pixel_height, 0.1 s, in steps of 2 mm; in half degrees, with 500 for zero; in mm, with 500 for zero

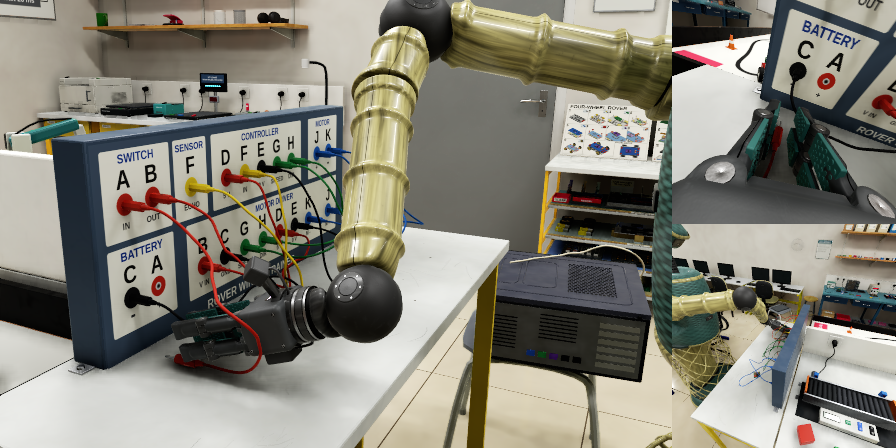R -172 338 729, -89 32 32, 34 0 94, 22. Camera 1233, 0 25 97, 100 -1 0

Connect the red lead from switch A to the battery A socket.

R193341442500504500500
